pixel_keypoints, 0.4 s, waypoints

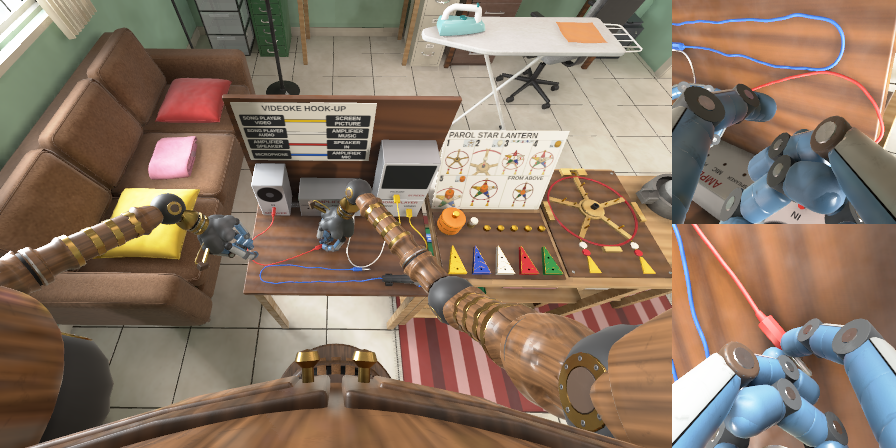R -46 73 1093, -41 61 68, 81 -11 58, 0, tips 0 22 146, 11 0 175, 0 -24 103, -10 0 175. L -278 84 953, 56 44 70, -64 76 4, 0, tips 0 -22 146, 22 0 179, 0 25 103, -23 0 179. Base. Head 0 60. Camera 1008, 0 -49 -87

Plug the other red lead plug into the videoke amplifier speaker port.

R496498437480528443485528443t500506493i485500490m500499508r515500490 L413508537438538526443532525t500494493i500500499m500501509r500500500 B500500500 E501500
